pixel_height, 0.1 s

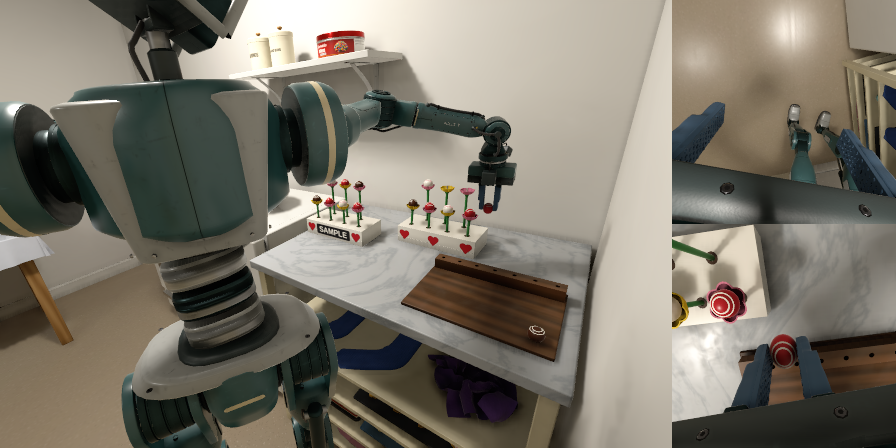R 409 318 833, 7 99 10, 83 0 -56, 25. L -699 239 779, 0 100 0, 92 0 38, 110. Base. Camera 508, -3 38 92, 100 8 0

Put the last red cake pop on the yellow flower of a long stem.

R476191213501504501498 L082213269 B500500500
